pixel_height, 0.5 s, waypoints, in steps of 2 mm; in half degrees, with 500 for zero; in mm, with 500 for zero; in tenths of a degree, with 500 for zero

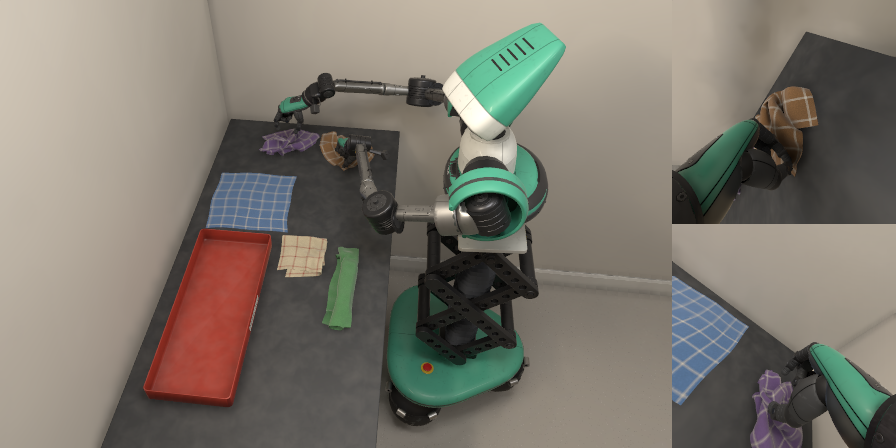R -171 1258 1603, -17 98 1, -98 -17 12, 28, tips 15 17 124, 15 76 126, 6 43 75, -10 40 65, -21 39 59. L 28 1366 1540, -34 94 5, -9 1 -100, 0, tips 15 -42 122, 17 -51 123, 7 -45 64, -10 -43 57, -22 -41 52. Base. Camera 2229, 0 74 68, 100 0 0

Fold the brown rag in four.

R286128486t500500500i500500500m500500500r500500500l500500500 L344162435500500500500t502492497i501507497m500499498r500500500l500500500 B500500500
